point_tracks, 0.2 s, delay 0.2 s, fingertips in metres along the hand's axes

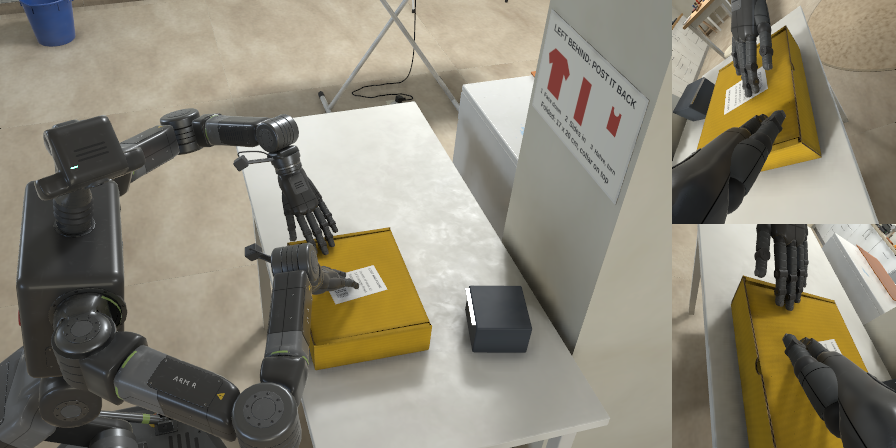R -45 173 1493, -5 81 58, 48 -49 73, 31, tips 56 104 74, 27 143 96, 7 155 100, -17 142 101, -40 122 85. L -91 9 1679, -6 68 73, -55 -63 55, 30, tips 56 -104 75, 27 -144 97, 4 -153 102, -18 -145 98, -40 -123 86. Base. Camera 1187, 0 -75 -66
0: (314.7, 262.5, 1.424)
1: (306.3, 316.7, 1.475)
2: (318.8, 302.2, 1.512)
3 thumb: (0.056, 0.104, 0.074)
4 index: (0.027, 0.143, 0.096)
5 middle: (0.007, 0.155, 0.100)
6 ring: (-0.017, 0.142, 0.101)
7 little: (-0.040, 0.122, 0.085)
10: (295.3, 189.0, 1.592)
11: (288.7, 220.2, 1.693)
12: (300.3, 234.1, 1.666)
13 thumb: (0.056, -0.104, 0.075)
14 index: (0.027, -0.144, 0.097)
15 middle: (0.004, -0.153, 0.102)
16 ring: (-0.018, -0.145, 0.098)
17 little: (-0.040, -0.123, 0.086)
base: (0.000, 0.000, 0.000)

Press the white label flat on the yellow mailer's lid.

0: (301.6, 267.0, 1.421)
1: (293.1, 321.2, 1.471)
2: (304.9, 308.0, 1.506)
4 index: (0.027, 0.143, 0.097)
5 middle: (0.007, 0.148, 0.108)
6 ring: (-0.017, 0.146, 0.096)
10: (296.2, 191.0, 1.594)
11: (290.2, 223.1, 1.692)
12: (298.3, 233.1, 1.674)
14 index: (0.027, -0.143, 0.097)
15 middle: (0.002, -0.144, 0.110)
16 ring: (-0.018, -0.144, 0.098)
17 little: (-0.040, -0.122, 0.086)
